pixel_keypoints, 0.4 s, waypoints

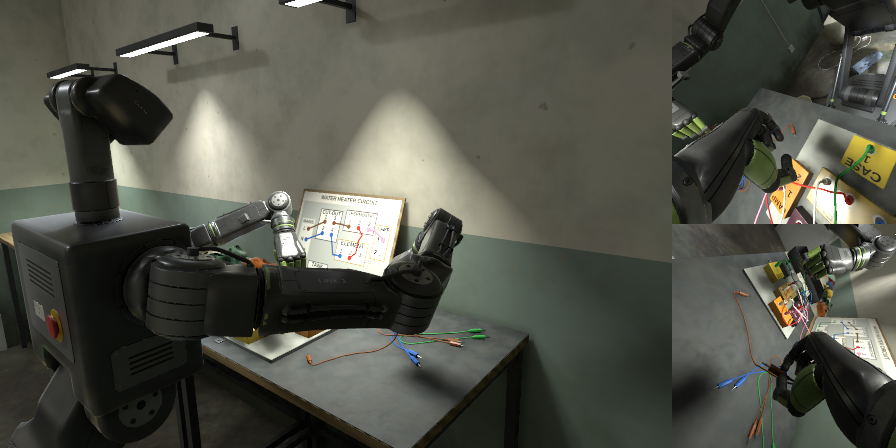R 169 176 1071, 22 86 46, -84 -7 54, 1, tips 18 33 107, 19 53 110, 7 45 63, -10 43 56, -22 42 51. L -134 161 1189, 3 98 21, -29 -19 94, 12, tips 17 -28 106, 17 -66 108, 6 -44 74, -10 -41 66, -21 -39 59. Base. Camera 564, -4 -98 -21

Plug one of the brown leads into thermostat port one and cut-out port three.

R566548481576615479569613475t501509495i503486490m500499500r500500500l500500500 L450539486453602484452607489t500500500i499499499m500501500r500500499l500500499 B500500500
